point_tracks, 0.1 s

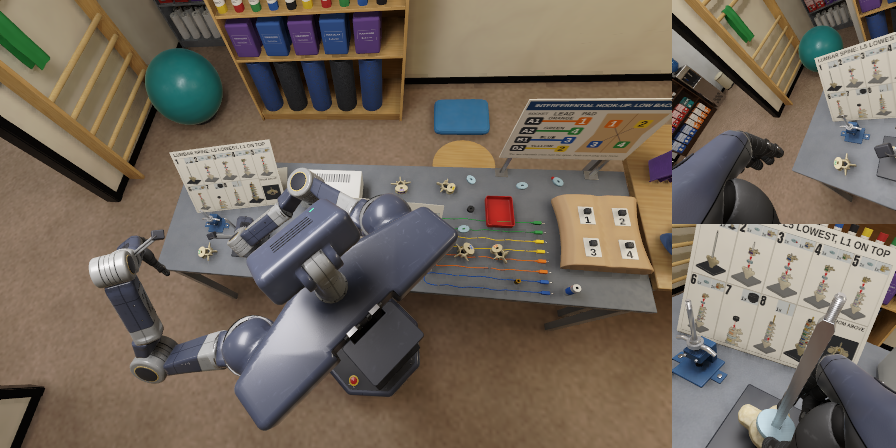R -374 35 1342, -25 37 90, 5 -92 39, 16, tips 16 23 125, 15 65 126, 6 43 67, -10 42 59, -21 40 54. L -501 94 937, 14 39 91, 67 64 -38, 96, tips 15 12 123, 21 -106 124, 4 -106 125, -13 -107 122, -28 -104 102. Base. Camera 1305, -14 -39 -91
0: (240.8, 220.5, 1.234)
1: (240.2, 236.1, 1.335)
2: (241.6, 227.7, 1.349)
3: (0.016, 0.023, 0.125)
4: (0.015, 0.065, 0.126)
5: (0.006, 0.043, 0.067)
6: (-0.010, 0.042, 0.059)
7: (-0.021, 0.040, 0.054)
10: (124.1, 241.8, 0.828)
11: (164.7, 271.1, 0.915)
12: (145.0, 242.9, 0.959)
13: (0.015, 0.012, 0.123)
14: (0.021, -0.106, 0.124)
15: (0.004, -0.106, 0.125)
16: (-0.013, -0.107, 0.122)
17: (-0.028, -0.104, 0.102)
base: (0.000, 0.000, 0.000)

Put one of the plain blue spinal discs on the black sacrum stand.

0: (242.7, 222.3, 1.249)
1: (242.2, 235.8, 1.352)
2: (243.0, 230.9, 1.360)
3: (0.017, 0.030, 0.124)
4: (0.016, 0.059, 0.125)
5: (0.006, 0.044, 0.067)
6: (-0.011, 0.042, 0.059)
7: (-0.021, 0.041, 0.053)
10: (124.3, 241.9, 0.828)
11: (164.7, 271.1, 0.916)
12: (145.1, 243.0, 0.959)
